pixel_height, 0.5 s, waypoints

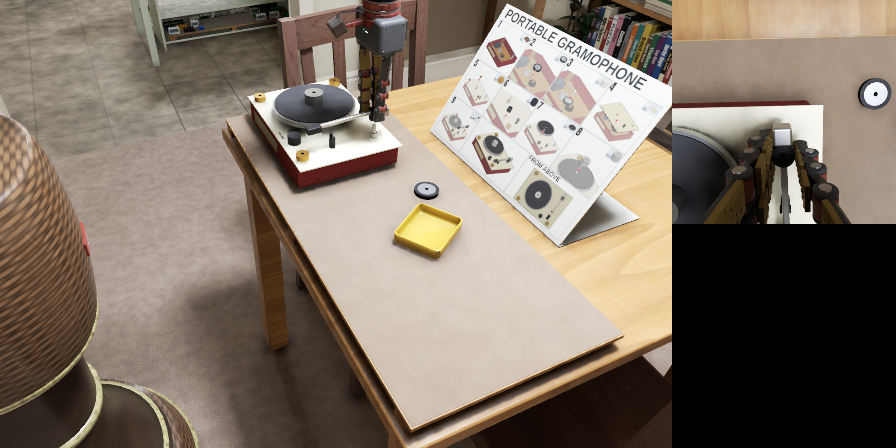R 74 509 926, 0 100 0, 43 0 -90, 19. Base. Camera 658, 0 65 76, 100 0 0

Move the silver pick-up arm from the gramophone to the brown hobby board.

R388097152500440500481 B500500500
